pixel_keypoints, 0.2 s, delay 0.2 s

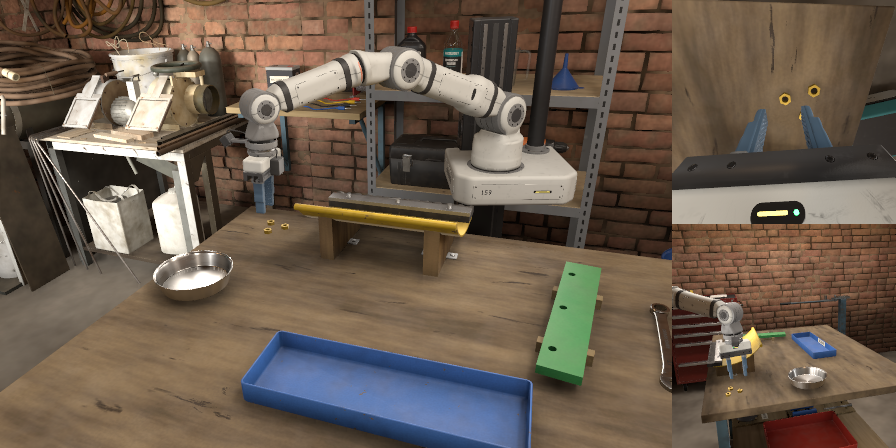R -164 -46 1184, 0 91 41, 26 -40 88, 40. Base. Camera 529, -4 -90 -43

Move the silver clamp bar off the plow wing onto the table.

R436371492422452483440445486
